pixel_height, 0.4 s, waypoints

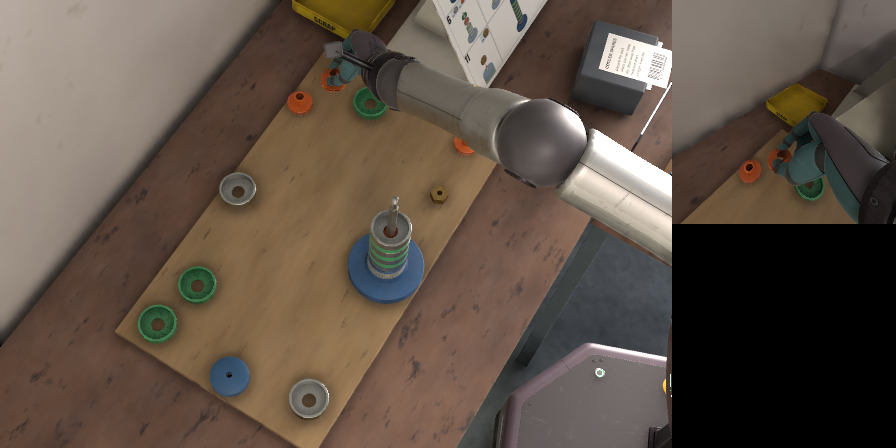R 11 1405 919, -49 87 9, 17 0 99, 5, tips 15 31 124, 16 58 125, 6 44 65, -10 41 57, -21 40 52. Camera 1500, 1 91 42, 100 -1 0

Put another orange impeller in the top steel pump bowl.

R349091173500485499495t500511497i501490497m500500498r499501499l500501499
